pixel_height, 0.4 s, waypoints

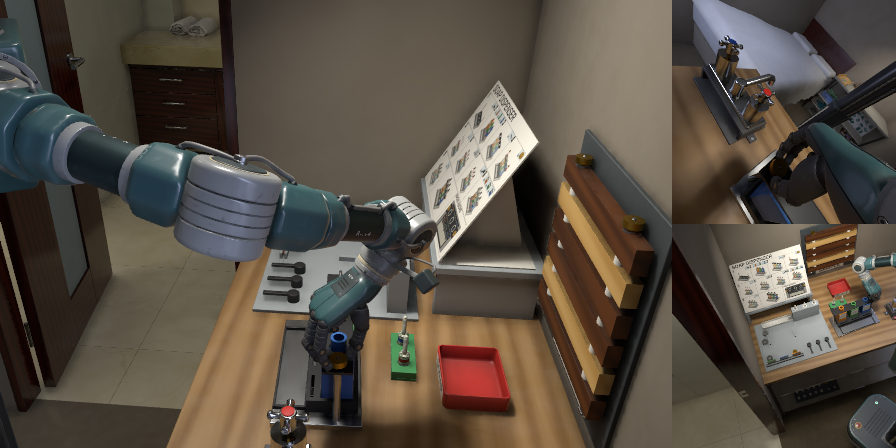R 18 609 716, 0 100 0, -92 0 -38, 23, tips 15 27 124, 24 66 126, 6 64 125, -9 40 66, -21 39 59. Base. Camera 750, 1 47 88, 100 -2 0

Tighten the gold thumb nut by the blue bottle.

R337355140500558500481t501509498i499495499m500497499r500500497l501500497 B500500500
